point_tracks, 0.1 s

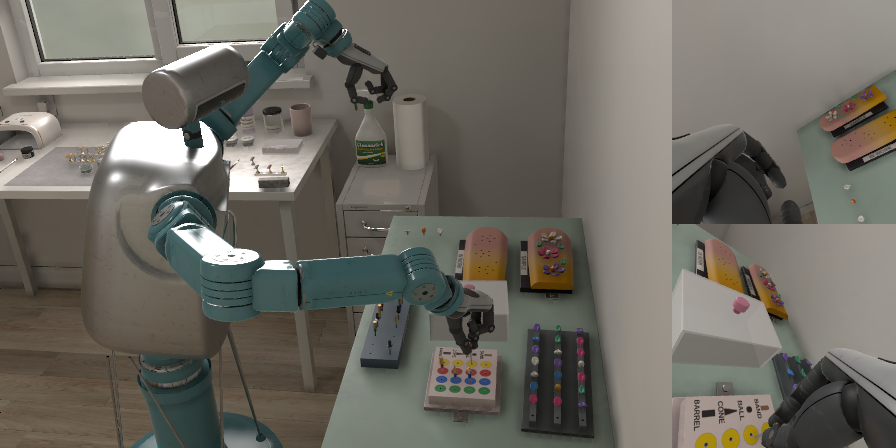R 232 204 1341, 14 87 48, 83 -37 42, 0, tips 15 36 125, 17 51 126, 6 43 70. L 78 -256 1690, 9 89 45, -99 12 -5, 8, tips 18 -31 106, 18 -63 108, 6 -43 74. Base. Camera 879, -9 -89 -45
0: (466.6, 284.4, 1.283)
1: (466.5, 345.4, 1.336)
2: (475.3, 340.4, 1.345)
3: (0.015, 0.036, 0.125)
4: (0.017, 0.051, 0.126)
5: (0.006, 0.043, 0.070)
10: (367.4, 48.6, 1.636)
11: (364.9, 104.6, 1.689)
12: (377.7, 103.1, 1.690)
13: (0.018, -0.031, 0.106)
14: (0.018, -0.063, 0.108)
15: (0.006, -0.043, 0.074)
base: (0.000, 0.000, 0.000)

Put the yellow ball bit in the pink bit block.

0: (465.9, 284.0, 1.287)
1: (465.8, 344.9, 1.340)
2: (474.7, 339.8, 1.348)
3: (0.015, 0.042, 0.123)
4: (0.017, 0.051, 0.125)
10: (367.4, 48.7, 1.636)
11: (364.9, 104.7, 1.689)
12: (377.7, 103.2, 1.690)
